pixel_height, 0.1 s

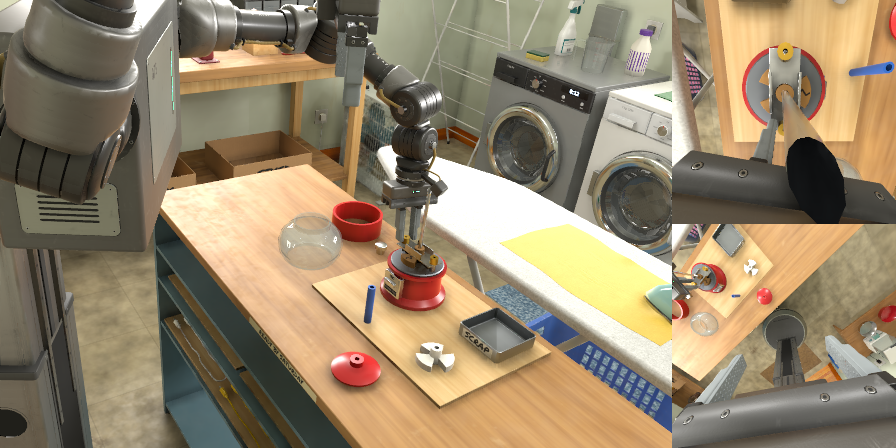R 35 249 824, 0 100 0, 7 0 -100, 110. L 211 696 1226, 4 99 -11, -93 0 -37, 21. Base. Camera 828, 4 49 87, 100 -8 0

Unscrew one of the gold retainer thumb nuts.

R346080579 L406233132500552500500 B500500500
